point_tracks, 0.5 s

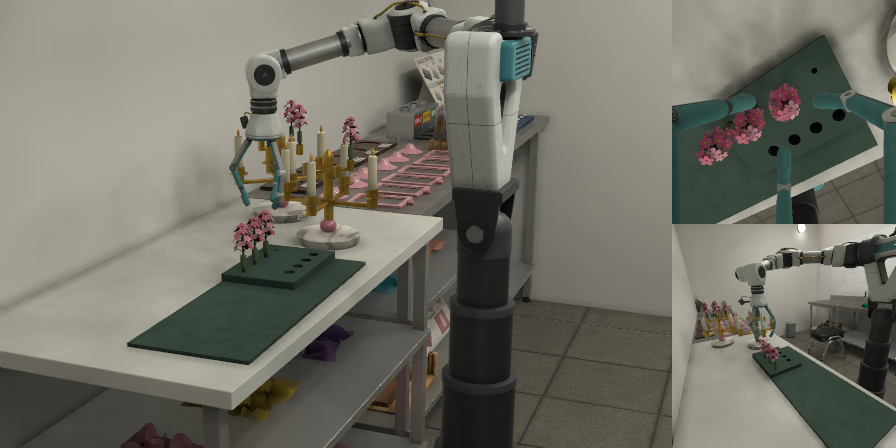R -162 -53 2370, 0 97 26, 99 -3 11, 66, tips 0 -39 199, 34 20 199, -34 20 200. Base. Camera 728, 0 -97 -26
0: (263.2, 148.0, 2.338)
1: (245.0, 200.2, 2.365)
2: (282.7, 199.3, 2.375)
3: (0.000, -0.039, 0.199)
4: (0.034, 0.020, 0.199)
5: (-0.034, 0.020, 0.200)
base: (0.000, 0.000, 0.000)

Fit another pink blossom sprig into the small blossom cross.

0: (263.8, 181.1, 2.358)
1: (245.7, 232.6, 2.385)
2: (283.4, 231.6, 2.394)
5: (-0.035, 0.020, 0.200)
